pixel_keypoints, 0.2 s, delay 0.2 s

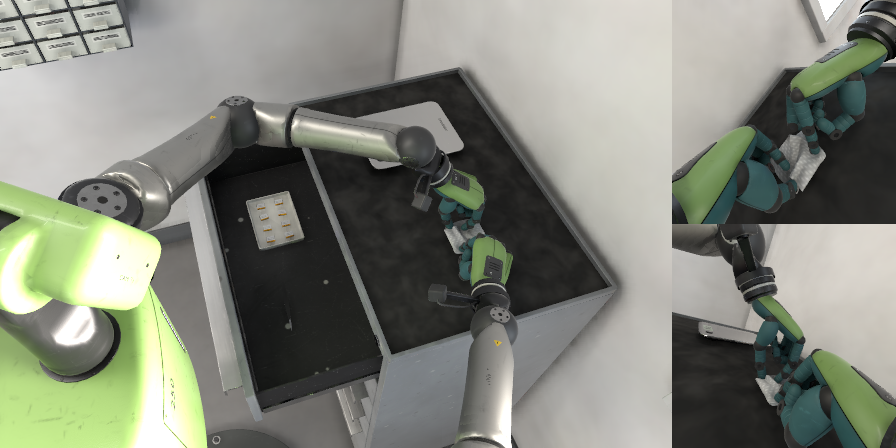R 250 50 1043, -14 -8 99, 37 -93 -2, 0, tips 21 44 80, 17 48 125, 6 43 74, -10 40 66, -22 38 60. L 245 1 1074, 3 59 81, -99 -9 10, 6, tips 15 -32 124, 16 -61 125, 6 -43 75, -10 -40 66, -22 -39 59. Camera 1049, 0 -58 -81

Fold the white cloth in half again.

R652550502624544501628530501t500501501i500500500m500500500r500500500l500500500 L629443505612499503627499506t500501499i499497500m500500500r500500500l500500500
